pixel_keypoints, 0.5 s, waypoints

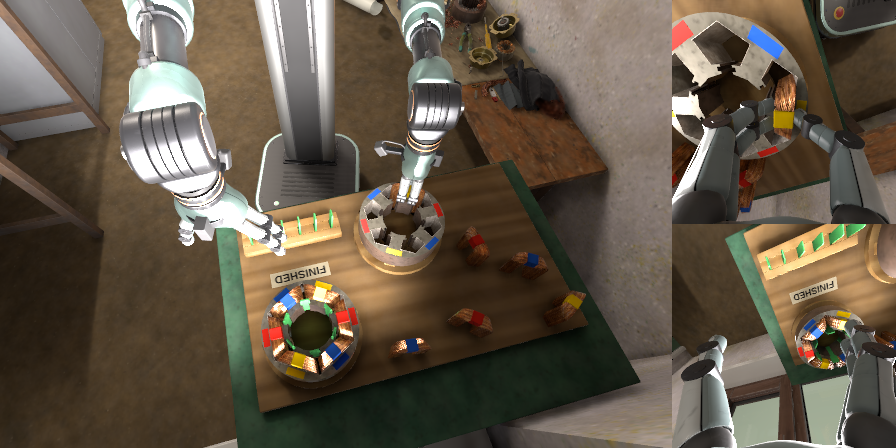R -161 26 558, 0 45 89, 100 4 -2, 126, tips 0 -75 146, 12 74 147, -12 74 147. L 156 -74 759, 2 47 88, 28 -85 44, 16, tips 0 17 145, 12 -17 146, -12 -17 146. Base. Camera 756, 0 -45 -89

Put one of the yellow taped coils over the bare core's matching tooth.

R373465500352520500443526500 L585379464576423473571450465t500507500i500494500m500494500
